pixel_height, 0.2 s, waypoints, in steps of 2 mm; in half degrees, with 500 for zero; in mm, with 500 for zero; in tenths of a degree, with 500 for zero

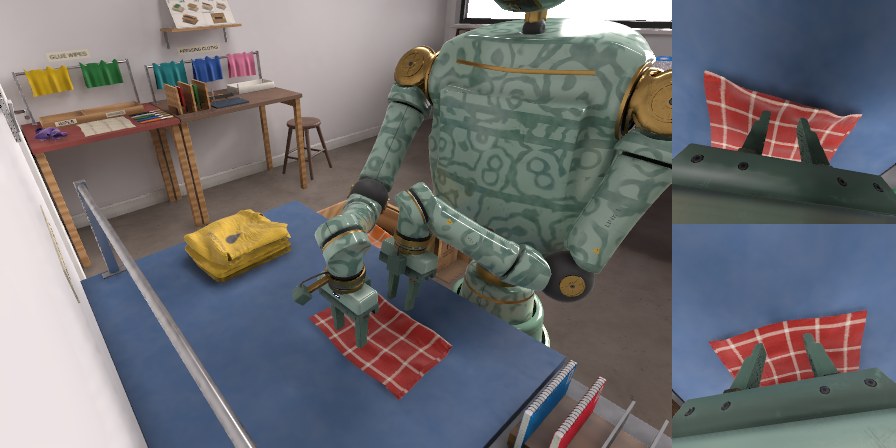R 3 556 557, 3 100 3, -65 0 76, 52. L 112 559 650, -13 99 -9, 65 1 -76, 37. Base. Camera 1376, -2 50 87, 100 4 0

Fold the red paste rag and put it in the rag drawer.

R349330410 L399300405499500501500 B500500500
